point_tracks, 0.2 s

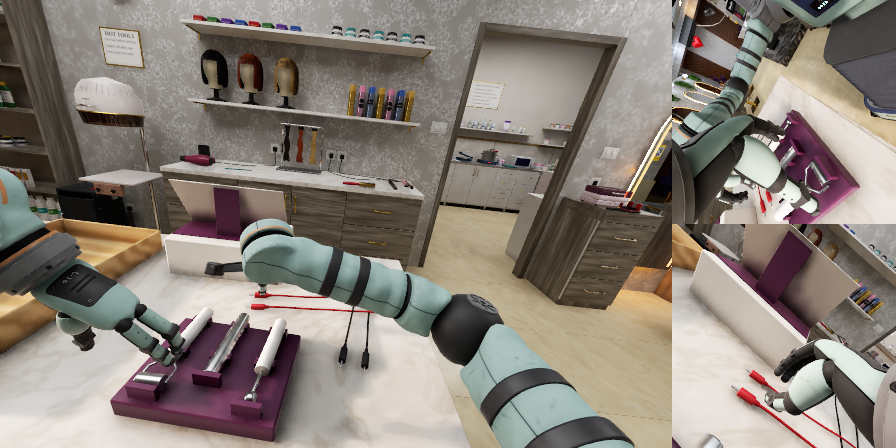R -148 125 524, -24 81 53, -2 -55 83, 21, tips 13 21 104, 19 54 104, 5 56 104. L -243 146 296, -11 82 57, -99 -12 -2, 81, tips 13 10 103, 20 -89 104, 5 -89 105. Base. Camera 1281, 10 -93 -36
0: (270.1, 238.1, 0.460)
1: (261.9, 290.6, 0.507)
2: (266.2, 275.7, 0.542)
3: (0.013, 0.021, 0.104)
4: (0.019, 0.054, 0.104)
5: (0.005, 0.056, 0.104)
10: (80.3, 276.4, 0.227)
11: (84.5, 342.5, 0.295)
12: (170.8, 352.2, 0.297)
13: (0.013, 0.010, 0.103)
14: (0.020, -0.089, 0.104)
15: (0.005, -0.089, 0.105)
base: (0.000, 0.000, 0.000)

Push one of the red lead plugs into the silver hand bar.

0: (268.5, 239.1, 0.464)
1: (262.0, 289.5, 0.515)
2: (264.6, 280.3, 0.537)
3: (0.014, 0.038, 0.099)
4: (0.018, 0.047, 0.102)
5: (0.005, 0.049, 0.101)
10: (80.2, 276.4, 0.227)
11: (84.5, 342.5, 0.295)
12: (170.8, 352.1, 0.297)
